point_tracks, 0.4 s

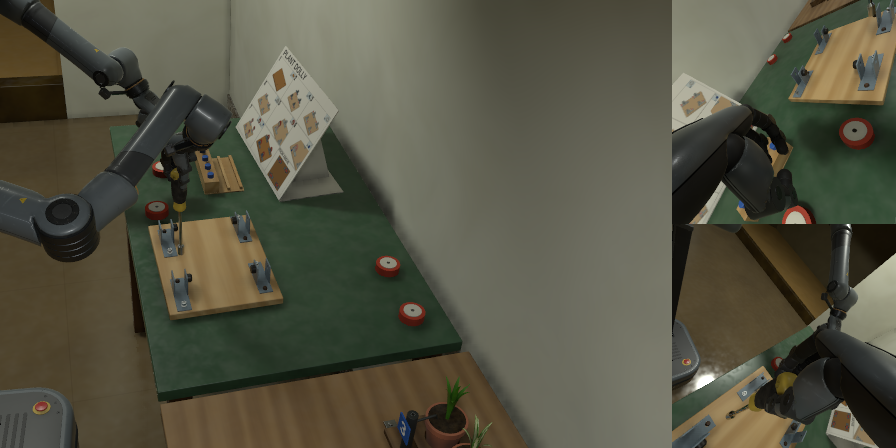R -334 -97 1680, -7 78 62, -63 -52 58, 24, tips 20 28 125, 25 68 126, 6 68 123, -14 43 56. L -469 -213 2078, -9 80 59, -95 -25 21, 8, tips 17 -29 107, 25 -64 109, 6 -44 75, -13 -40 67. Base. Camera 2022, 9 -81 -58
0: (175.2, 129.2, 1.606)
1: (183.4, 182.4, 1.668)
2: (172.8, 172.5, 1.693)
3: (0.020, 0.028, 0.125)
4: (0.025, 0.068, 0.126)
5: (0.006, 0.068, 0.123)
6: (-0.014, 0.043, 0.056)
10: (154.7, 101.1, 2.008)
11: (152.1, 140.7, 2.081)
12: (161.7, 143.2, 2.075)
13: (0.017, -0.029, 0.107)
14: (0.025, -0.064, 0.109)
15: (0.006, -0.044, 0.075)
16: (-0.013, -0.040, 0.067)
base: (0.000, 0.000, 0.000)

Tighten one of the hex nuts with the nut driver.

0: (163.7, 125.8, 1.676)
1: (171.0, 174.5, 1.745)
2: (162.3, 169.0, 1.758)
3: (0.025, 0.070, 0.106)
4: (0.023, 0.043, 0.117)
5: (0.006, 0.050, 0.114)
10: (154.8, 101.2, 2.008)
11: (152.1, 140.7, 2.081)
12: (161.7, 143.2, 2.075)
14: (0.026, -0.064, 0.109)
